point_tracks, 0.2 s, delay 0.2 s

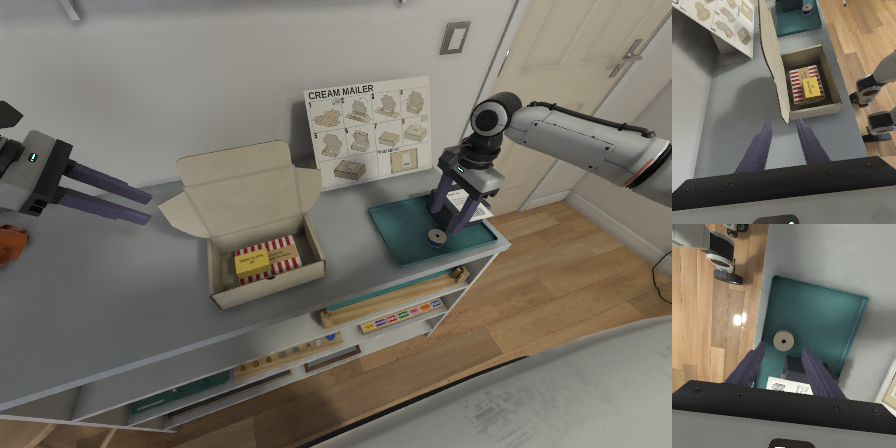R 274 -14 617, 0 67 74, -35 -69 63, 67. L -380 -32 485, 51 33 79, 35 76 -55, 45. Base. Head -18 48. Camera 543, 0 -67 -74
0: (463.5, 178.5, 0.528)
1: (456.4, 229.7, 0.590)
2: (434.3, 205.9, 0.644)
10: (54.6, 177.2, 0.390)
11: (139.5, 219.2, 0.467)
12: (142.0, 195.1, 0.503)
base: (0.000, 0.000, 0.000)
head: (-0.313, 0.839)

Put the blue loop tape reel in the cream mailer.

0: (457.4, 190.1, 0.552)
1: (451.2, 238.1, 0.614)
2: (430.4, 214.5, 0.668)
10: (54.8, 177.0, 0.389)
11: (139.7, 219.1, 0.467)
12: (142.1, 195.0, 0.503)
